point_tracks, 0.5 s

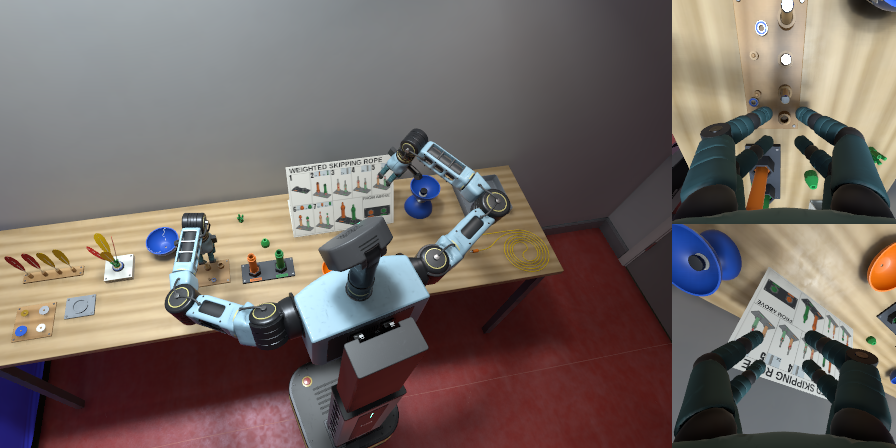R 195 -174 1577, -23 37 90, -69 59 -41, 42, tips 19 -29 131, 19 29 131, -19 29 131, -19 -29 131. L -468 116 1615, -4 54 84, -20 -83 53, 23, tips 19 20 131, 19 -20 131, -19 -20 131, -19 20 131. Base. Camera 1541, 4 -54 -84
0: (401.6, 157.7, 1.469)
1: (395.0, 169.8, 1.590)
2: (383.9, 179.2, 1.565)
3: (0.019, -0.029, 0.131)
4: (0.019, 0.029, 0.131)
5: (-0.019, 0.029, 0.131)
6: (-0.019, -0.029, 0.131)
10: (200.3, 237.8, 1.515)
11: (207.1, 249.6, 1.627)
12: (207.7, 259.8, 1.604)
13: (0.019, 0.020, 0.131)
14: (0.019, -0.020, 0.131)
15: (-0.019, -0.020, 0.131)
16: (-0.019, 0.020, 0.131)
base: (0.000, 0.000, 0.000)

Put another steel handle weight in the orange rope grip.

10: (200.7, 241.1, 1.533)
11: (207.3, 252.6, 1.645)
12: (207.8, 262.7, 1.622)
13: (0.019, 0.019, 0.131)
14: (0.019, -0.019, 0.132)
